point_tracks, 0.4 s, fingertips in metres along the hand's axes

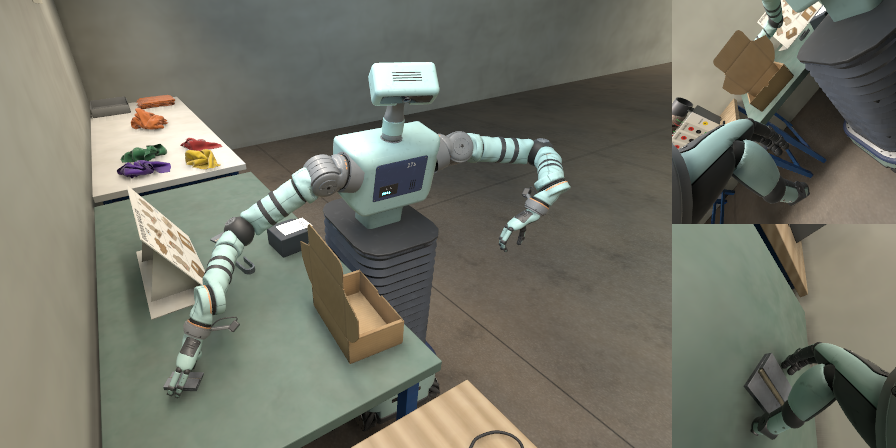R -367 375 948, -34 81 48, -15 46 -87, 70, tips 13 -3 104, 18 80 105, 4 80 105. L 529 62 1182, 4 87 50, 91 -24 35, 49, tips 13 -9 104, 17 -70 105, 3 -70 105. Base. Camera 1576, -4 -87 -50
0: (191.1, 345.5, 0.890)
1: (191.9, 363.6, 0.987)
2: (173.7, 393.7, 0.909)
3 thumb: (0.013, -0.003, 0.104)
4 index: (0.018, 0.080, 0.105)
5 middle: (0.004, 0.080, 0.105)
10: (518.3, 208.3, 1.122)
11: (519.0, 240.6, 1.194)
12: (501.9, 246.4, 1.170)
13 thumb: (0.013, -0.009, 0.104)
14 index: (0.017, -0.070, 0.105)
15 middle: (0.003, -0.070, 0.105)
base: (0.000, 0.000, 0.000)

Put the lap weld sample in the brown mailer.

0: (188.8, 340.7, 0.883)
1: (190.6, 360.1, 0.980)
2: (172.6, 389.4, 0.903)
3 thumb: (0.012, -0.001, 0.104)
4 index: (0.018, 0.079, 0.105)
5 middle: (0.003, 0.079, 0.105)
10: (518.3, 208.3, 1.122)
11: (519.0, 240.5, 1.194)
12: (501.9, 246.4, 1.170)
15 middle: (0.003, -0.071, 0.105)
